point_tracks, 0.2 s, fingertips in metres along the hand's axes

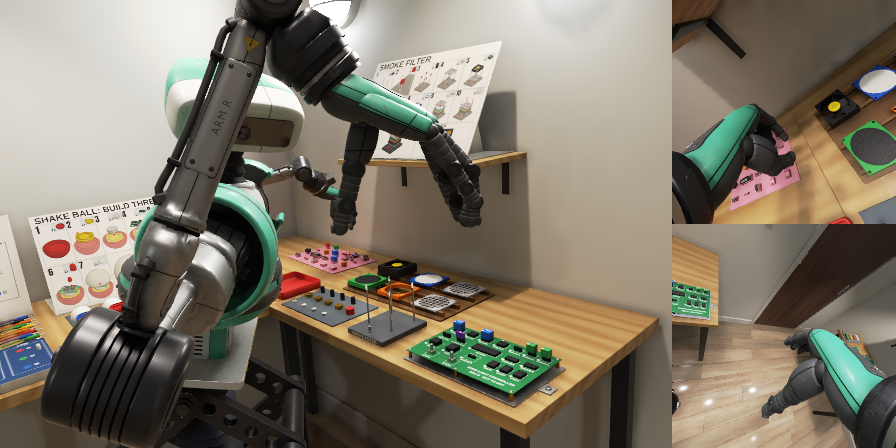R 62 -7 481, 9 97 21, 99 -10 4, 96, tips 15 -12 123, 21 106 124, 4 106 125, -13 107 122, -28 104 102. L 29 9 1478, 15 96 26, -80 27 -54, 9, tips 15 -29 124, 15 -64 125, 6 -44 74, -10 -40 66, -21 -39 60. Base. Camera 486, -9 -97 -21
0: (392.6, 85.9, 0.456)
1: (340.0, 221.8, 0.479)
2: (460.6, 210.0, 0.483)
3 thumb: (0.015, -0.012, 0.123)
4 index: (0.021, 0.106, 0.124)
5 middle: (0.004, 0.106, 0.125)
6 ring: (-0.013, 0.107, 0.122)
7 little: (-0.028, 0.104, 0.102)
10: (338.8, 186.0, 1.447)
11: (340.9, 227.4, 1.470)
12: (348.8, 224.7, 1.486)
13 thumb: (0.015, -0.029, 0.124)
14 index: (0.015, -0.064, 0.125)
15 middle: (0.006, -0.044, 0.074)
16 ring: (-0.010, -0.040, 0.066)
17 little: (-0.021, -0.039, 0.060)
base: (0.000, 0.000, 0.000)

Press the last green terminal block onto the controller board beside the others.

0: (392.9, 85.5, 0.456)
1: (340.3, 221.4, 0.479)
2: (460.9, 209.6, 0.483)
10: (327.9, 184.4, 1.502)
11: (330.1, 224.3, 1.525)
12: (337.9, 221.7, 1.540)
16 ring: (-0.010, -0.040, 0.065)
